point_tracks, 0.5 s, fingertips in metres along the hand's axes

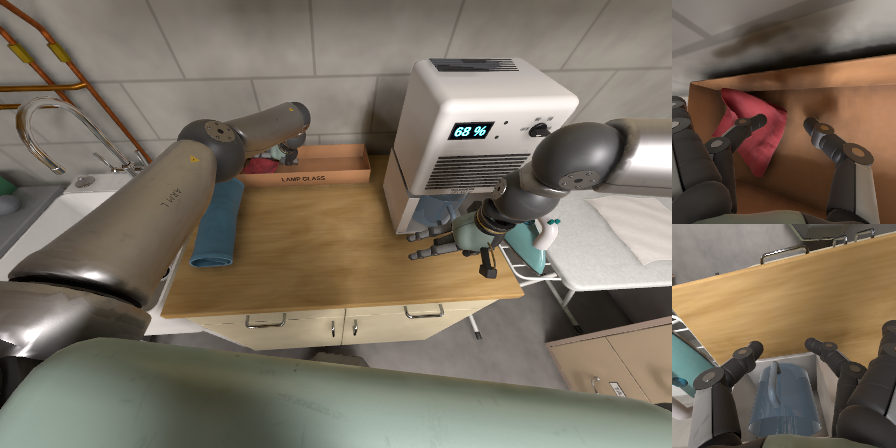R 283 65 538, 1 47 88, -100 -5 4, 48, tips 0 -34 145, 23 102 129, 0 32 147, -23 103 129. L -220 -248 870, -40 6 91, 90 23 38, 43, tips 0 33 145, 23 -102 129, 0 -28 147, -23 -102 129. Base. Head 6 54. Camera 596, 0 -59 -81
0: (480.8, 227.8, 0.432)
1: (467.2, 251.0, 0.536)
2: (438.2, 249.5, 0.539)
3 thumb: (0.000, -0.034, 0.145)
4 index: (0.023, 0.102, 0.129)
5 middle: (0.000, 0.032, 0.147)
6 ring: (-0.023, 0.103, 0.129)
10: (284.3, 147.8, 0.760)
11: (286.1, 161.8, 0.882)
12: (270.1, 156.4, 0.858)
13 thumb: (0.000, 0.033, 0.145)
14 index: (0.023, -0.102, 0.129)
15 middle: (0.000, -0.028, 0.147)
16 ring: (-0.023, -0.102, 0.129)
base: (0.000, 0.000, 0.000)
head: (0.098, 0.935)

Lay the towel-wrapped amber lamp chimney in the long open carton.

0: (481.0, 227.9, 0.432)
1: (467.5, 251.0, 0.536)
2: (438.4, 249.6, 0.539)
5 middle: (0.000, 0.033, 0.147)
10: (272.9, 132.3, 0.700)
11: (282.1, 150.8, 0.822)
12: (265.1, 147.4, 0.808)
13 thumb: (0.000, 0.030, 0.145)
